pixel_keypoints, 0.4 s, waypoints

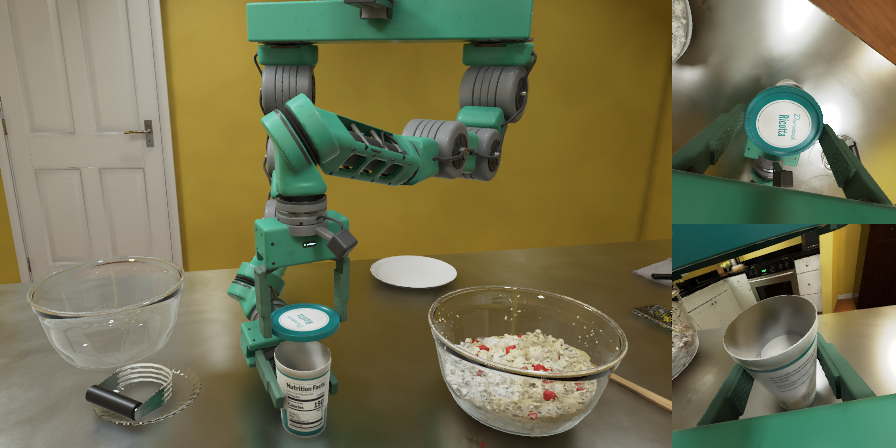R -40 230 730, 40 50 -77, -91 12 -39, 68. L -42 126 711, 0 96 29, -91 13 -40, 95. Base. Camera 488, 0 -96 -29

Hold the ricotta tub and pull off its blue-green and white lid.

R442664500496740498442761502 L531494599505629581554597606 B500500500
